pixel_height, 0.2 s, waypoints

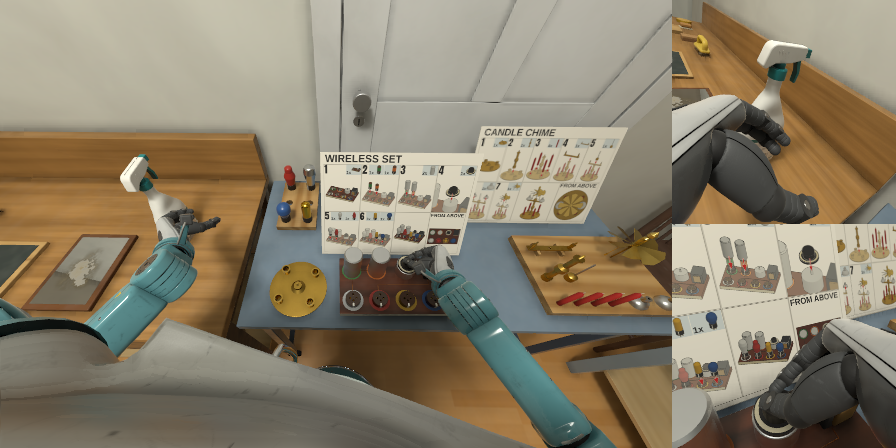R 198 537 290, -45 78 44, 70 0 72, 0, tips 19 34 124, 18 50 123, 7 43 68. L -333 445 355, 24 52 82, 96 -1 -27, 60, tips 15 -9 124, 21 -85 126, 4 -84 126. Base. Camera 626, 0 80 60, 100 0 0

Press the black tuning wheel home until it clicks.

R418256110499500498523t494485500i497526502m500501506 L211209173498511502490t500495500i500505500m500505500
